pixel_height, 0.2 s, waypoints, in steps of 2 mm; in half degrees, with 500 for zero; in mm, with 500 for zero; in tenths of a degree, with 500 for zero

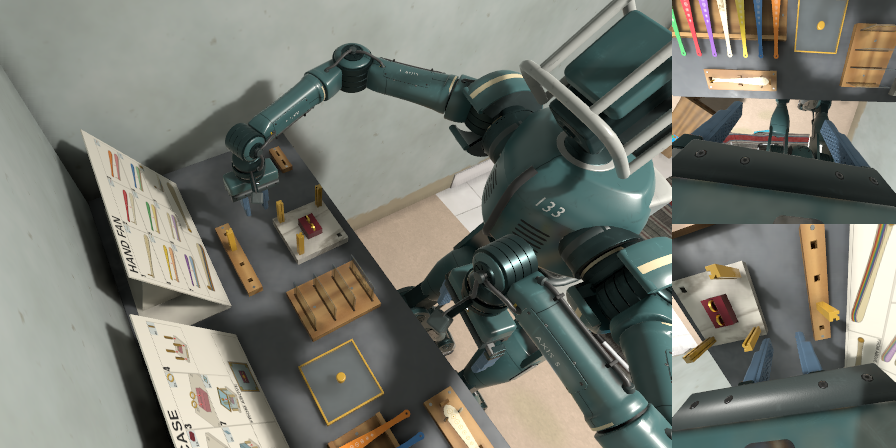R -155 858 674, 0 100 1, -87 1 -50, 33. L 231 698 302, 0 100 0, -32 0 95, 110. Base. Camera 1768, 3 81 59, 100 -4 0

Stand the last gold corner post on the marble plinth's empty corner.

R238217453499500501500 B500500500
